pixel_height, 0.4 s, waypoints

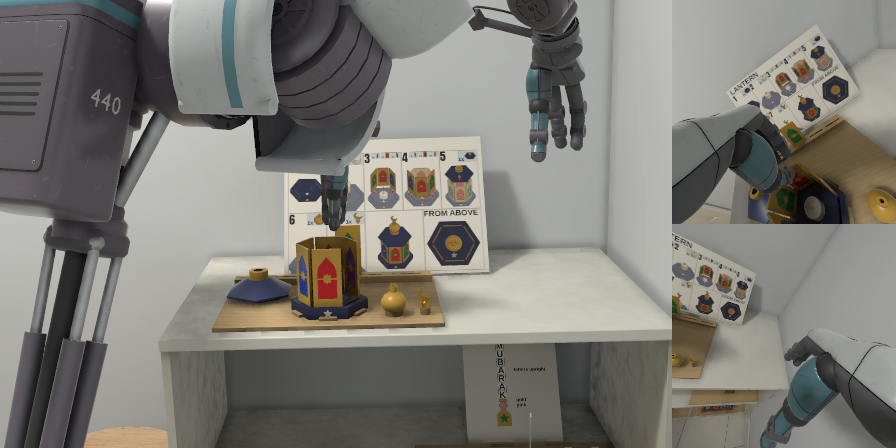R 315 186 1348, 0 100 0, 49 0 87, 119, tips 21 -14 152, 30 130 154, 6 130 154. L -14 342 1617, 0 100 9, -6 9 -99, 16, tips 22 -40 153, 30 -76 154, 6 -77 154. Base. Camera 513, -1 21 98, 100 4 0

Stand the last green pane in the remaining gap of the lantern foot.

R552142328500500500500t500500500i500500500m500500500 L346206162500497498501t500501500i500499501m500500500 B500500500
